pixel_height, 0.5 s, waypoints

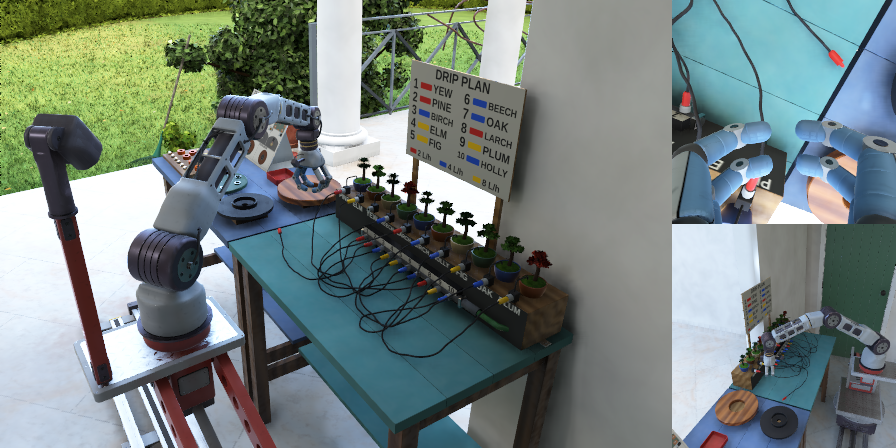R -75 763 1741, 7 100 -3, -83 8 56, 20, tips 18 -18 130, 18 18 130, -18 19 130, -18 -19 130. Base. Camera 915, 0 46 89, 100 0 0

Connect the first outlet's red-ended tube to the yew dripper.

R292198133496457493500t500500500i500501500m500500500r500500500
